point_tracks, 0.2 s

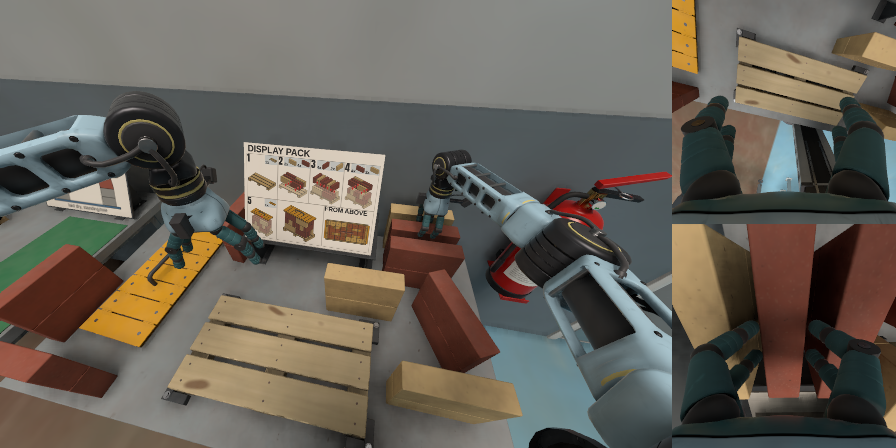R 287 8 715, 0 71 71, -18 69 -70, 51, tips 19 -33 131, 19 34 131, -19 34 131, -19 -34 131. L -210 51 407, 0 71 71, 100 -5 5, 112, tips 19 66 131, 19 -66 131, -19 -66 131, -19 66 131. Base. Camera 719, 0 -71 -71
0: (437.0, 195.6, 0.630)
1: (423.9, 218.0, 0.739)
2: (426.0, 233.5, 0.690)
3: (0.019, -0.033, 0.131)
4: (0.019, 0.034, 0.131)
5: (-0.019, 0.034, 0.131)
6: (-0.019, -0.034, 0.131)
10: (188.8, 199.5, 0.322)
11: (256.1, 249.2, 0.410)
12: (181.9, 253.1, 0.404)
13: (0.019, 0.066, 0.131)
14: (0.019, -0.066, 0.131)
15: (-0.019, -0.066, 0.131)
16: (-0.019, 0.066, 0.131)
base: (0.000, 0.000, 0.000)

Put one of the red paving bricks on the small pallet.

0: (435.6, 199.0, 0.639)
1: (422.9, 221.3, 0.746)
2: (424.7, 235.2, 0.702)
3: (0.019, -0.032, 0.131)
4: (0.019, 0.029, 0.131)
5: (-0.019, 0.029, 0.131)
6: (-0.019, -0.029, 0.131)
10: (188.9, 199.5, 0.322)
11: (256.1, 249.1, 0.410)
12: (182.0, 253.0, 0.404)
